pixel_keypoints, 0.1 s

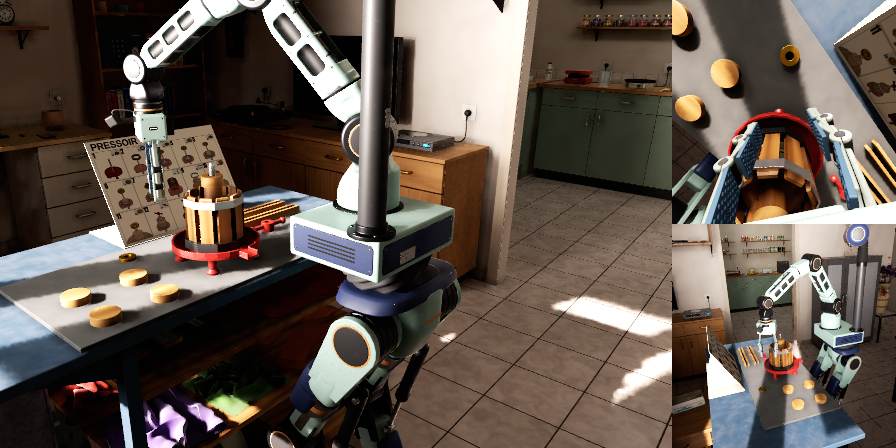R -431 -85 1354, 0 94 33, -43 -30 85, 62. Base. Camera 1363, 1 -94 -33

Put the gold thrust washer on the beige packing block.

R298398509306477510301464508 B500500500
